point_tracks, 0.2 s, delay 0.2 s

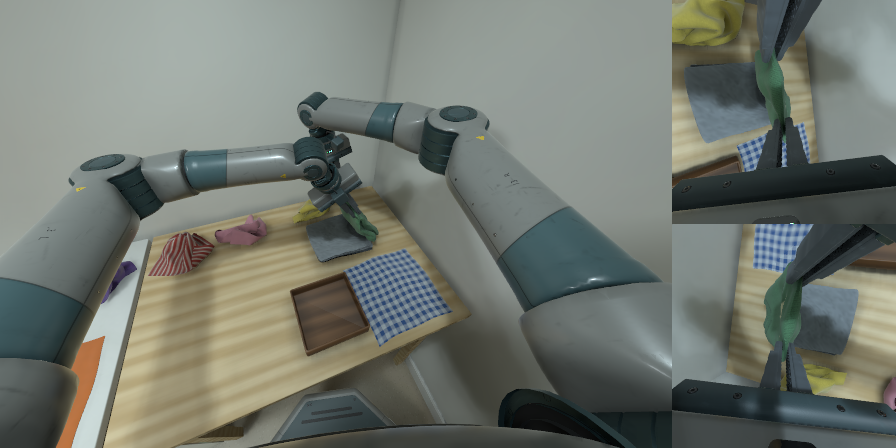R 14 -119 756, 26 66 70, -89 44 -8, 8. L 57 -38 681, 43 37 82, 81 -57 -17, 7. Base. Camera 662, 0 -68 -73
0: (329.2, 156.9, 0.671)
1: (343.0, 186.0, 0.757)
2: (335.6, 189.5, 0.754)
10: (337.0, 191.1, 0.582)
11: (357.4, 207.9, 0.678)
12: (350.1, 213.1, 0.683)
base: (0.000, 0.000, 0.000)

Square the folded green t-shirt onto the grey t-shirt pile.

0: (317.0, 168.7, 0.684)
1: (332.9, 195.6, 0.769)
2: (326.2, 199.1, 0.767)
10: (325.6, 203.3, 0.593)
11: (346.0, 218.9, 0.691)
12: (339.5, 223.3, 0.694)
